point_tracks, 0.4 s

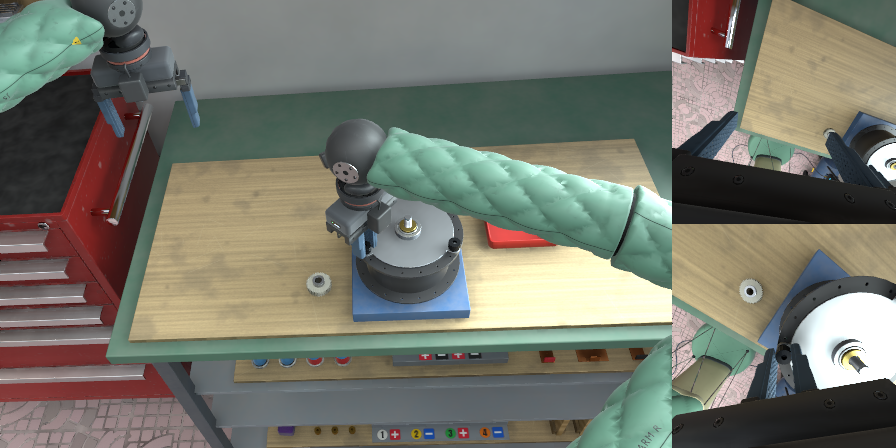R 47 34 968, 8 63 77, 68 -60 42, 18. L -283 -160 946, 8 63 77, 99 -13 0, 110. Camera 930, -8 -63 -77
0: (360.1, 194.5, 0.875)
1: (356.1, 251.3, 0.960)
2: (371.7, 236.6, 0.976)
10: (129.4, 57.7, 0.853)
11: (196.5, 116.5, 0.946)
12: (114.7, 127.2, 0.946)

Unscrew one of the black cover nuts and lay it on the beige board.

0: (359.5, 194.2, 0.875)
1: (364.8, 248.7, 0.961)
2: (362.7, 239.1, 0.974)
10: (129.4, 57.7, 0.853)
11: (196.6, 116.4, 0.946)
12: (114.9, 127.2, 0.946)
